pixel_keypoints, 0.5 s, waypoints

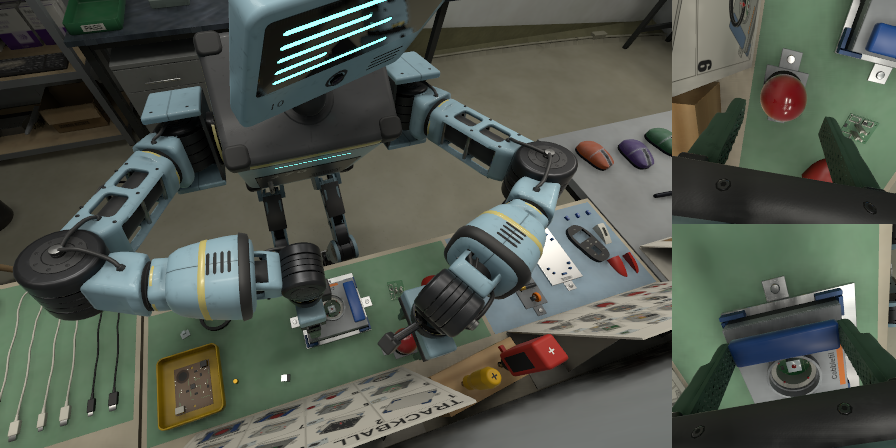R -56 182 668, -1 52 85, -28 -82 50, 91. L 148 217 619, -4 52 85, -28 -83 49, 67. Base. Camera 727, 3 -52 -85

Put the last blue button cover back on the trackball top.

R469602522479663524468598514 L592639500 B500500500
